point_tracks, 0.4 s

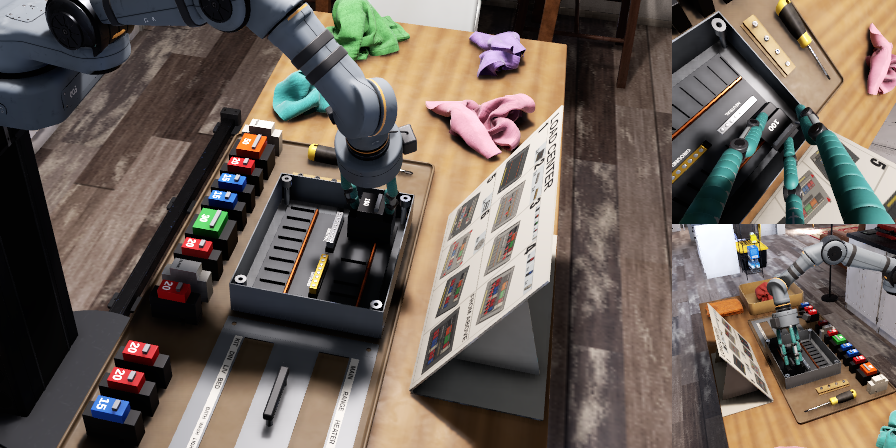R 64 -47 1451, 8 37 92, 20 -91 35, 51. Base. Camera 1837, 3 -76 -65
0: (369.6, 163.4, 1.340)
1: (369.0, 214.1, 1.438)
2: (377.0, 175.5, 1.463)
base: (0.000, 0.000, 0.000)

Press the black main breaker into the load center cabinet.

0: (369.5, 166.8, 1.344)
1: (371.2, 206.5, 1.449)
2: (374.8, 189.1, 1.461)
